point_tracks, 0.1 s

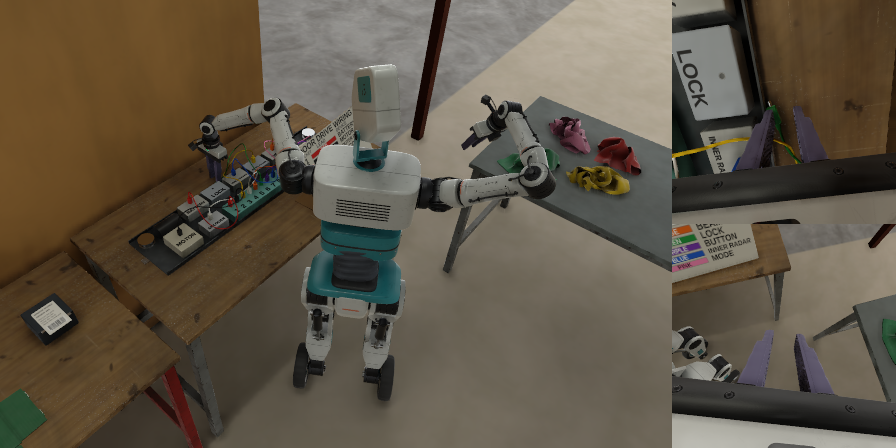R 491 -293 1929, -27 28 92, 89 -30 35, 31. L -508 -199 2208, -7 71 70, -78 -48 41, 28. Base. Camera 1496, 5 -69 -72
0: (486.0, 129.1, 1.818)
1: (462.8, 145.2, 1.920)
2: (473.9, 141.8, 1.938)
10: (211.7, 152.8, 2.124)
11: (210.5, 173.3, 2.218)
12: (218.3, 178.3, 2.198)
base: (0.000, 0.000, 0.000)

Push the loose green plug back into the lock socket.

0: (485.9, 129.1, 1.818)
1: (462.8, 145.2, 1.920)
2: (473.9, 141.8, 1.938)
10: (211.7, 153.7, 2.126)
11: (210.5, 174.1, 2.220)
12: (218.4, 179.1, 2.200)
